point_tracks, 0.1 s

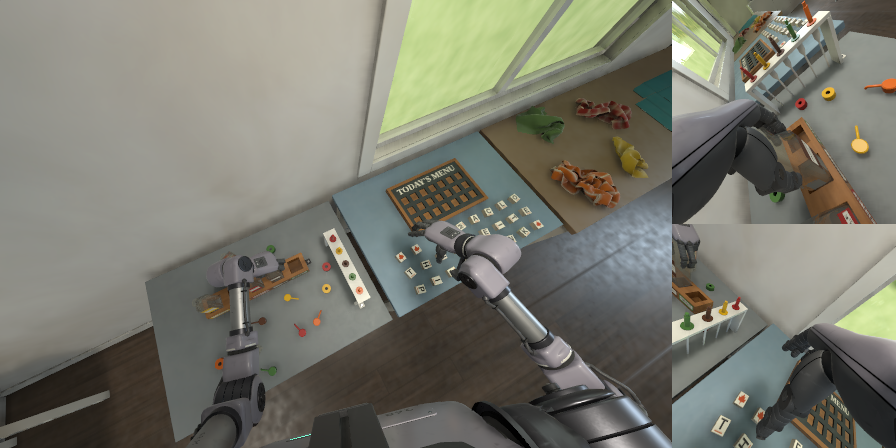R 285 69 722, 0 36 93, -60 -75 29, 96, tips 15 -12 123, 26 105 124, 5 106 125, -16 106 122, -40 102 103. L -242 179 865, -8 34 94, -89 39 -22, 48, tips 15 -14 124, 23 -77 125, 5 -77 125, -12 -42 56, -28 -39 51. Base. Camera 1789, 0 -36 -93
0: (441.4, 232.6, 0.610)
1: (438.3, 259.4, 0.705)
2: (412.2, 230.9, 0.738)
3: (0.015, -0.012, 0.123)
4: (0.026, 0.105, 0.124)
5: (0.005, 0.106, 0.125)
6: (-0.016, 0.106, 0.122)
7: (-0.040, 0.102, 0.103)
10: (264.6, 264.9, 0.752)
11: (262.5, 274.1, 0.857)
12: (279.7, 266.2, 0.872)
13: (0.015, -0.014, 0.124)
14: (0.023, -0.077, 0.125)
15: (0.005, -0.077, 0.125)
16: (-0.012, -0.042, 0.056)
17: (-0.028, -0.039, 0.051)
base: (0.000, 0.000, 0.000)

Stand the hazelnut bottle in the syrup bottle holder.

0: (441.4, 232.5, 0.610)
1: (438.3, 259.3, 0.705)
2: (412.2, 230.9, 0.738)
10: (260.6, 263.8, 0.758)
11: (262.8, 272.8, 0.866)
12: (276.1, 266.5, 0.875)
13: (0.017, -0.041, 0.119)
14: (0.022, -0.064, 0.123)
15: (0.005, -0.064, 0.122)
17: (-0.027, -0.039, 0.051)
